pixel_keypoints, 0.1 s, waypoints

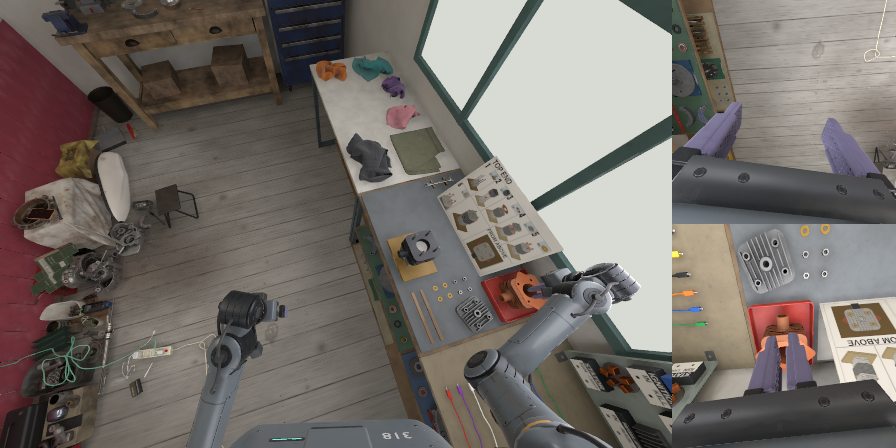R 643 218 718, 0 40 91, -37 -85 38, 12. L -203 266 669, 0 40 92, -100 2 -1, 94. Base. Head -2 66. Camera 1008, 0 -40 -92

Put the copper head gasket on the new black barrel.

R734592501702607501695592501 L418628501413632501451630501 B466461531
